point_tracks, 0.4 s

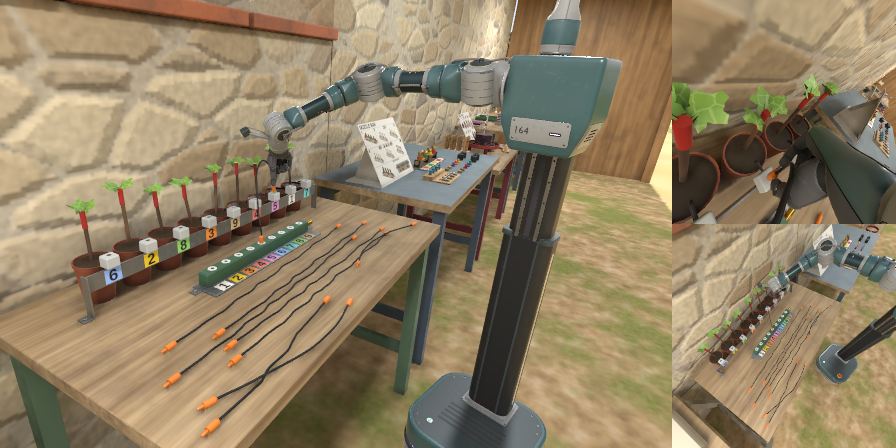R -210 -149 1387, -10 92 37, -1 -37 93, 9, tips 15 29 124, 15 64 125, 7 42 73, -10 40 65, -21 40 59. Base. Camera 558, 6 -93 -37
0: (275.0, 144.2, 1.343)
1: (272.7, 180.4, 1.373)
2: (273.8, 178.1, 1.400)
3: (0.015, 0.029, 0.124)
4: (0.015, 0.064, 0.125)
5: (0.007, 0.042, 0.073)
6: (-0.010, 0.040, 0.065)
7: (-0.021, 0.040, 0.059)
base: (0.000, 0.000, 0.000)

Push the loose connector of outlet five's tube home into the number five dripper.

0: (274.5, 144.2, 1.343)
1: (272.3, 180.0, 1.377)
2: (273.0, 178.4, 1.396)
3: (0.015, 0.037, 0.124)
4: (0.016, 0.055, 0.126)
5: (0.007, 0.043, 0.074)
6: (-0.010, 0.040, 0.066)
7: (-0.022, 0.039, 0.059)
